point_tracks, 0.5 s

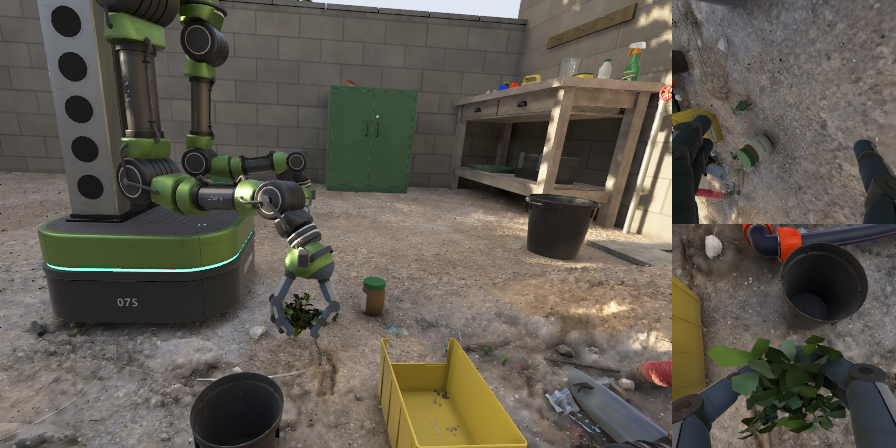R -63 181 576, -13 97 -21, -99 -13 -1, 34, tips 0 -28 143, 12 16 145, -12 31 145. L -102 10 1145, 11 93 -35, 9 34 94, 126, tips 0 75 145, 12 -74 147, -12 -74 147. Camera 505, 5 -96 -26
0: (308.9, 258.4, 0.602)
1: (314.2, 328.9, 0.576)
2: (283.6, 324.9, 0.576)
3: (0.000, -0.028, 0.143)
4: (0.012, 0.016, 0.145)
5: (-0.012, 0.031, 0.145)
10: (302.9, 194.5, 1.186)
11: (309.0, 232.4, 1.213)
12: (301.5, 218.4, 1.076)
13: (0.000, 0.075, 0.145)
14: (0.012, -0.074, 0.147)
15: (-0.012, -0.074, 0.147)

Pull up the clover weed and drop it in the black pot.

0: (264.4, 293.2, 0.517)
1: (247.6, 377.8, 0.448)
2: (220.3, 370.5, 0.451)
3: (0.000, -0.013, 0.139)
4: (0.012, 0.004, 0.141)
5: (-0.012, 0.017, 0.143)
10: (303.1, 194.5, 1.186)
11: (309.1, 232.4, 1.213)
12: (301.7, 218.5, 1.076)
